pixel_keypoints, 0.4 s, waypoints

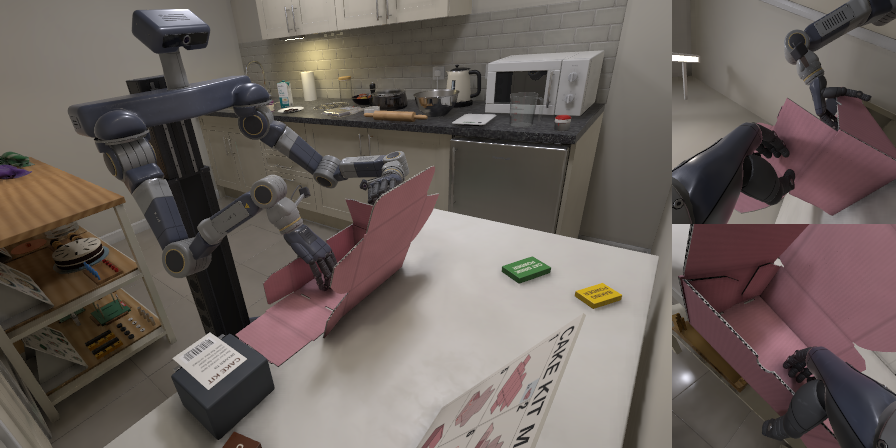R -48 126 928, -1 86 51, 86 26 -43, 77, tips 15 1 125, 21 97 125, 4 89 125, -12 86 122, -27 88 109. L 122 -18 963, 9 90 -42, 56 30 77, 25, tips 17 -35 121, 21 -70 124, 4 -80 124, -12 -87 122, -28 -89 109. Base. Camera 546, -11 -89 -45

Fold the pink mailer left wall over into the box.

R479515500464566499494585505t500500500i500495501m500500500l500500500 L529446482550511501531501465t498528503i501475500m499492502r500500500l500500500 B500500500
